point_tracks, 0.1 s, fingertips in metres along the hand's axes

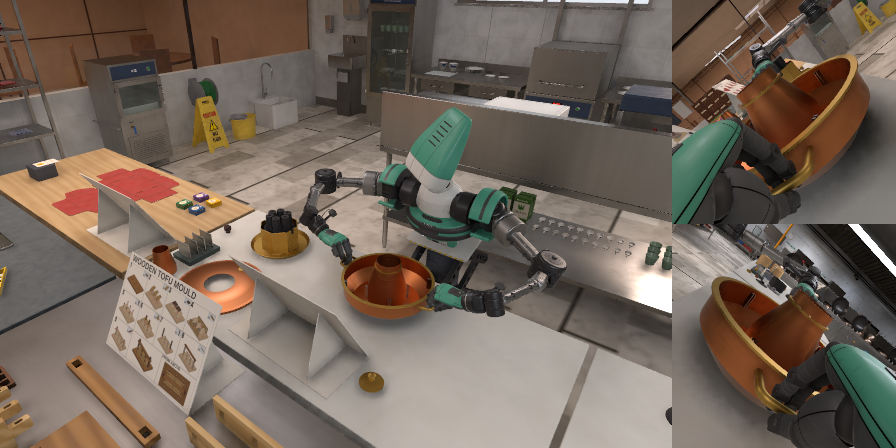R 39 136 1626, 33 93 16, 65 -10 -76, 0, tips 15 40 125, 24 55 126, 6 51 126, -10 40 66, -22 39 60. L 313 260 1396, -33 63 71, 64 70 -31, 0, tips 15 -39 125, 24 -54 126, 7 -51 126, -10 -40 66, -21 -39 59. Base. Camera 981, 0 -88 -48
0: (334.9, 229.6, 1.607)
1: (343.7, 260.0, 1.634)
2: (347.3, 259.8, 1.619)
3 thumb: (0.015, 0.040, 0.125)
4 index: (0.024, 0.055, 0.126)
5 middle: (0.006, 0.051, 0.126)
6 ring: (-0.010, 0.040, 0.066)
7 little: (-0.022, 0.039, 0.060)
10: (454.0, 285.5, 1.311)
11: (436.5, 308.0, 1.392)
12: (432.0, 303.2, 1.399)
13 thumb: (0.015, -0.039, 0.125)
14 index: (0.024, -0.054, 0.126)
15 middle: (0.007, -0.051, 0.126)
16 ring: (-0.010, -0.040, 0.066)
17 little: (-0.021, -0.039, 0.059)
base: (0.000, 0.000, 0.000)

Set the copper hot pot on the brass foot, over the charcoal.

0: (334.8, 228.8, 1.607)
1: (343.5, 259.4, 1.633)
2: (347.1, 259.2, 1.618)
3 thumb: (0.018, 0.065, 0.114)
4 index: (0.021, 0.044, 0.121)
5 middle: (0.005, 0.040, 0.119)
6 ring: (-0.010, 0.040, 0.064)
7 little: (-0.021, 0.039, 0.058)
10: (454.6, 285.0, 1.309)
11: (436.8, 307.4, 1.390)
12: (432.2, 302.6, 1.396)
13 thumb: (0.016, -0.047, 0.122)
14 index: (0.023, -0.049, 0.124)
15 middle: (0.006, -0.047, 0.123)
16 ring: (-0.010, -0.040, 0.065)
